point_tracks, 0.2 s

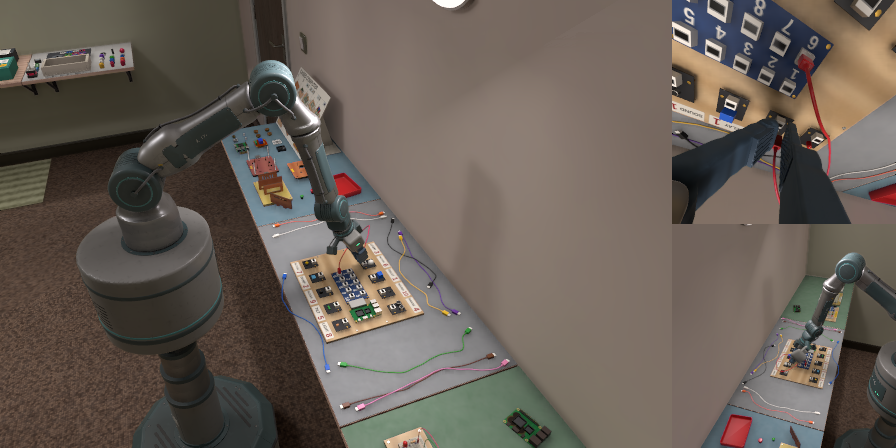R 74 98 1582, 35 57 74, -54 -53 66, 9. Base. Camera 1063, -3 -81 -58
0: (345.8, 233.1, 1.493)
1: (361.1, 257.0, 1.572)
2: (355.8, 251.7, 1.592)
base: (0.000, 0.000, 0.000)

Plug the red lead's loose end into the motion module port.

0: (345.8, 235.9, 1.498)
1: (360.8, 259.2, 1.579)
2: (356.1, 254.4, 1.596)
